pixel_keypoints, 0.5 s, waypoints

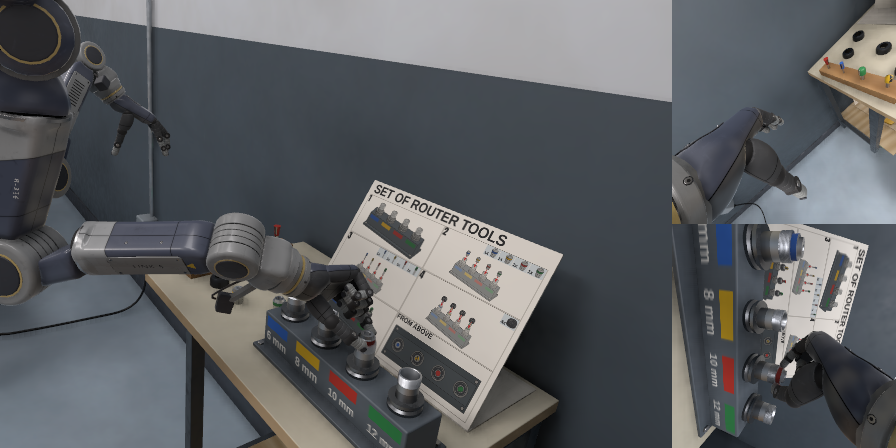R 41 163 746, 66 75 -4, 37 -27 89, 18, tips 15 23 124, 15 67 125, 6 45 62, -10 43 56, -22 42 51. L -486 -182 1266, -11 94 34, -89 6 -46, 96, tips 15 12 123, 21 -106 124, 4 -106 125, -13 -107 122, -28 -104 102. Base. Camera 529, 11 -93 -34

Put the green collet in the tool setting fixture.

R474572500522674496532654503t500497500i500507500m500499510r500498508l501498506 L304317500280390500329390500 B500500500
